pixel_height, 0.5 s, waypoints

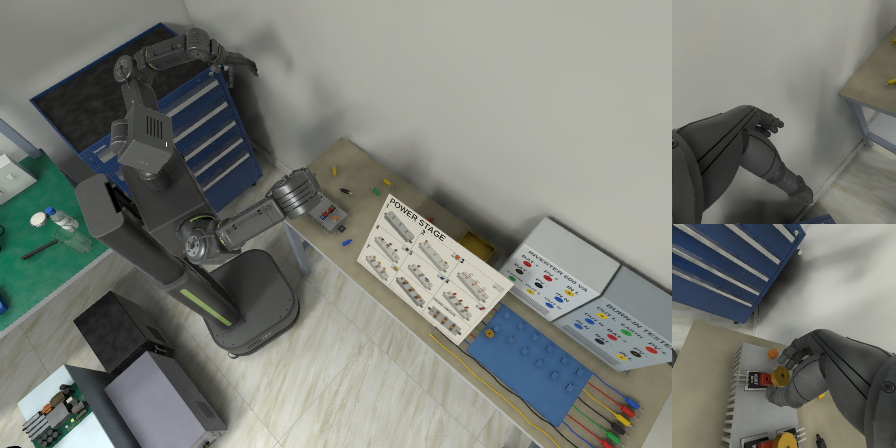R -209 1140 766, -1 100 0, -26 0 97, 35, tips 13 15 105, 18 63 105, 3 63 105, -11 63 102, -23 65 92. L -390 899 1078, 0 100 0, -84 0 -55, 81, tips 13 10 103, 18 -89 104, 3 -90 105, -11 -90 102, -24 -88 86. Base. Camera 1211, -6 88 47, 100 7 0

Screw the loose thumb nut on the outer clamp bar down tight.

R300187071500434499499t500500500i500500500m500500500r500500500l500500500 L243078313500500500500 B500500500
